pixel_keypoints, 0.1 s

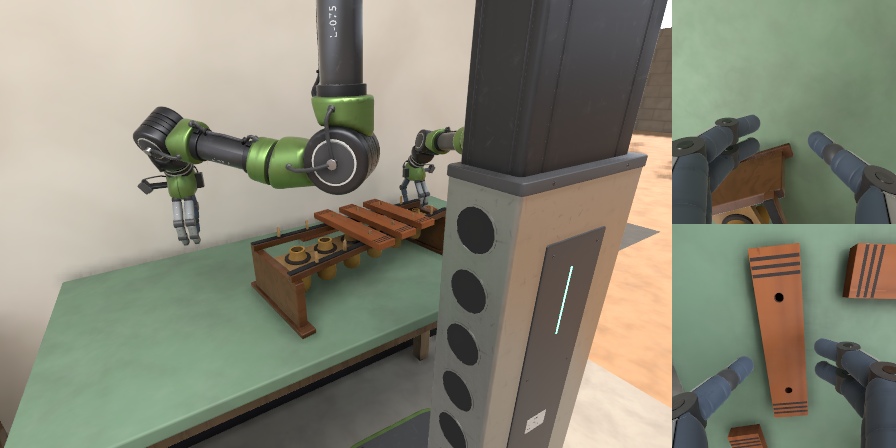R 277 -76 1277, 5 92 38, 49 31 -82, 55, tips 0 -37 145, 12 36 147, -12 36 147. L -320 18 795, 4 93 38, -19 -36 91, 44, tips 0 31 146, 12 -30 147, -12 -30 147. Base. Camera 475, -4 -92 -38

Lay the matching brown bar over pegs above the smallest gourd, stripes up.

R577429508568472511583482504t500500500i500500500m500501500 L347433500t500500500i500500500m500500500 B500500500
